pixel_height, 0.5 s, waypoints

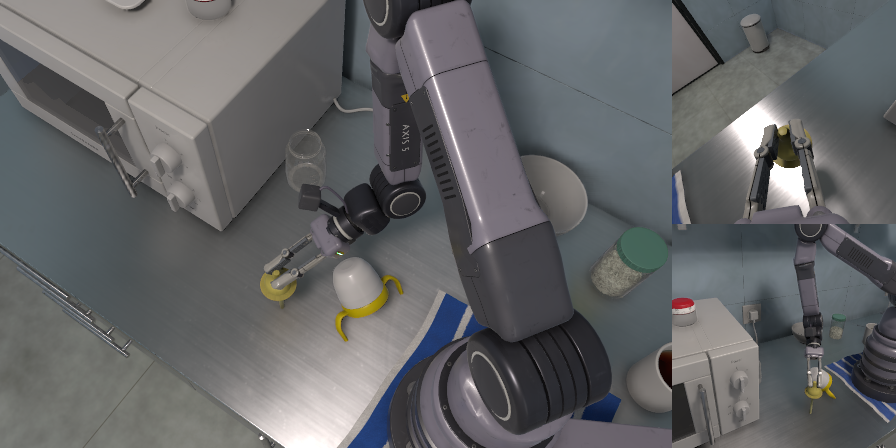R -58 747 326, -76 54 -35, -43 -1 90, 12. Camera 874, 2 88 47, 100 -2 0

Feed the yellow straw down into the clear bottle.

R279226173500501500496
